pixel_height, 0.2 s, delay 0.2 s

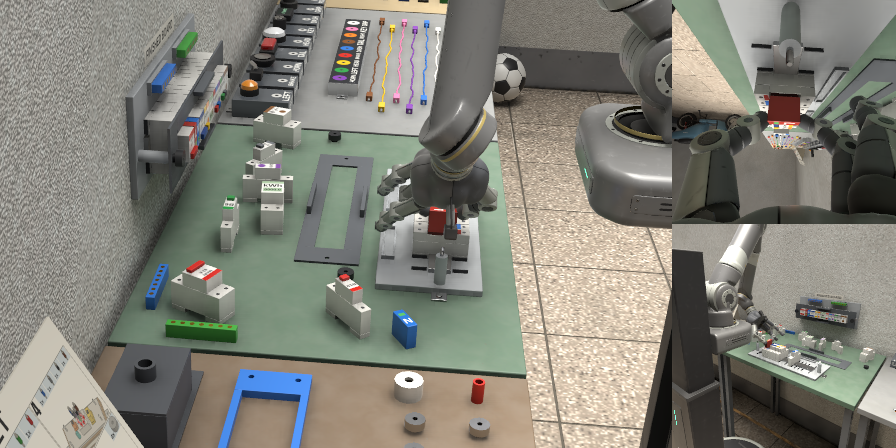R 194 738 1508, 5 74 67, -100 0 8, 37, tips 0 -31 175, 30 94 177, 0 29 177, -30 95 176. Camera 837, 2 45 89, 100 -4 0

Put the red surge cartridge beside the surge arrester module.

R442218082500500500485t500531488i500500500m500454477
